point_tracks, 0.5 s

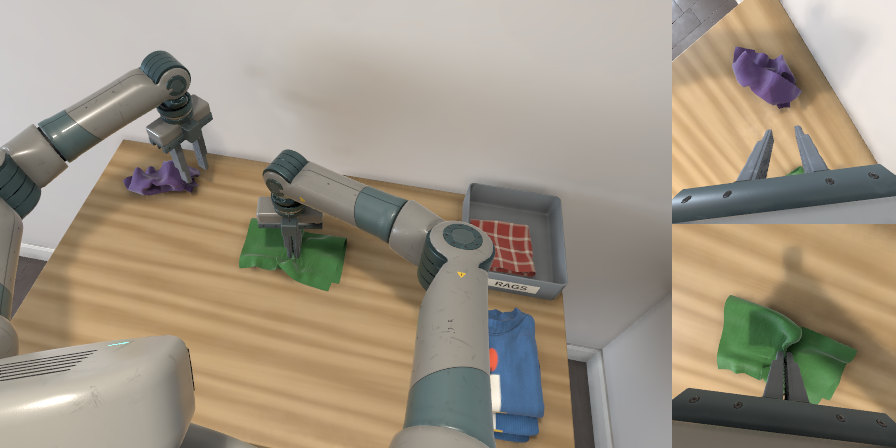R -94 60 1118, -2 58 82, 100 2 2, 3. L -319 -122 1130, -2 58 81, 61 -64 47, 40. Base. Camera 961, 2 -58 -81
0: (290.2, 218.2, 1.020)
1: (287.5, 249.6, 1.117)
2: (298.0, 249.8, 1.118)
10: (181.6, 129.9, 1.033)
11: (203.3, 161.2, 1.144)
12: (183.6, 176.8, 1.116)
base: (0.000, 0.000, 0.000)

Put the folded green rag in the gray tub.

0: (290.0, 213.3, 1.007)
1: (288.2, 245.7, 1.104)
2: (297.2, 245.9, 1.105)
10: (181.6, 129.8, 1.033)
11: (203.3, 161.2, 1.145)
12: (183.6, 176.8, 1.116)
